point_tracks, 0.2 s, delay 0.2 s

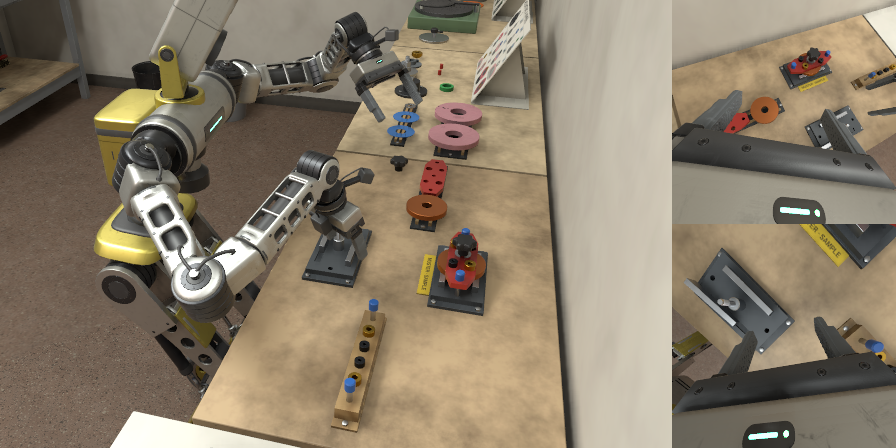R 20 38 1248, 25 64 73, 68 42 -60, 80. L 141 -262 1396, 51 86 -5, -75 42 -52, 110. Base. Camera 1639, 1 -83 -56
0: (329.7, 202.3, 1.160)
1: (328.1, 231.0, 1.278)
2: (362.5, 253.1, 1.218)
10: (370.2, 61.2, 1.402)
11: (377.1, 115.7, 1.362)
12: (417.5, 97.2, 1.429)
base: (0.000, 0.000, 0.000)

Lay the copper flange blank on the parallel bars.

0: (319.9, 207.2, 1.119)
1: (329.0, 237.3, 1.234)
2: (351.5, 266.0, 1.160)
10: (391.5, 94.1, 1.427)
11: (392.5, 151.8, 1.405)
12: (430.4, 133.3, 1.475)
